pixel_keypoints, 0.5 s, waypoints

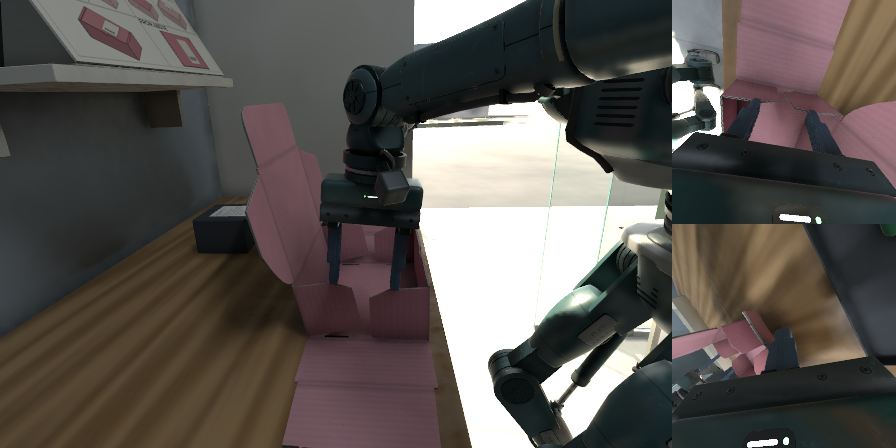R 64 -26 833, -30 92 -27, 44 38 81, 0. L 35 63 475, -5 94 33, -99 -8 9, 63. Base. Camera 303, -5 -95 -32

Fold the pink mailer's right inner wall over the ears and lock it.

R542396477524465468530474483 L535441501495577501558587503 B500500500
